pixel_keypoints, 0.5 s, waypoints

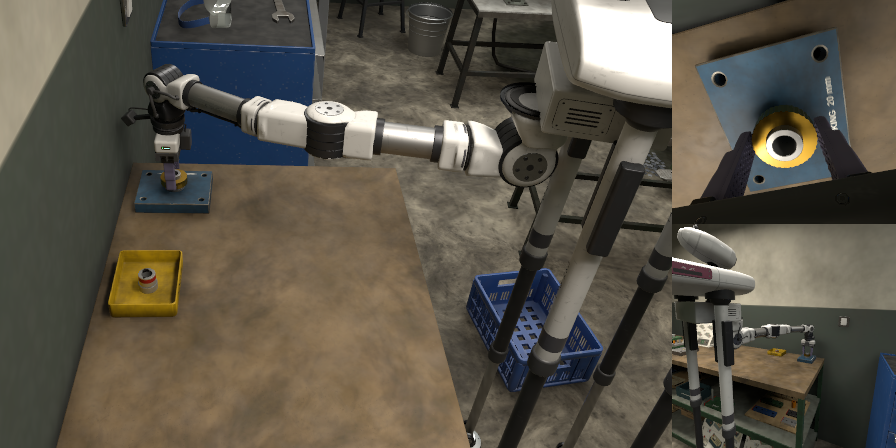R -361 -107 1498, -7 78 62, -7 -62 78, 57. Base. Camera 930, 8 -78 -62

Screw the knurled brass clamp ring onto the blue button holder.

R334358500323434511352423490 B500500500
